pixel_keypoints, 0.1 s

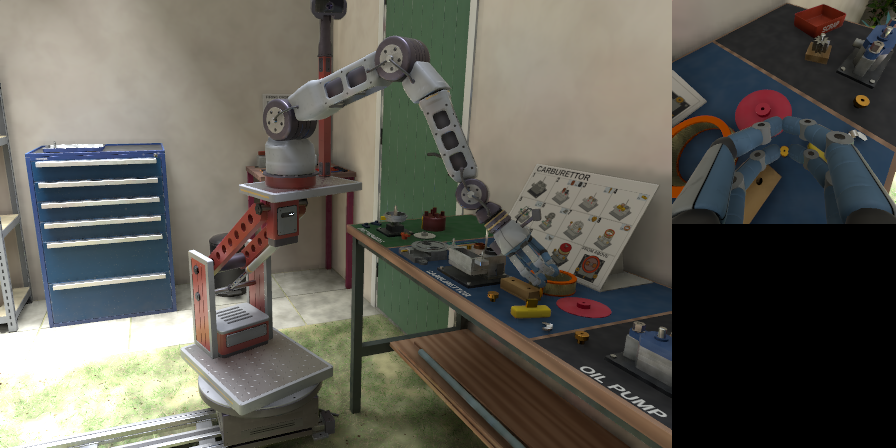R 484 119 1151, 63 76 -18, -49 21 -84, 0, tips 18 -8 144, 18 5 143, -18 12 146, -18 -12 146. Base. Camera 473, 1 -97 -25

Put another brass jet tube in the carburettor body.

R666509504703563514703569508t500497502i500504502m500496499r500503499 B500500500
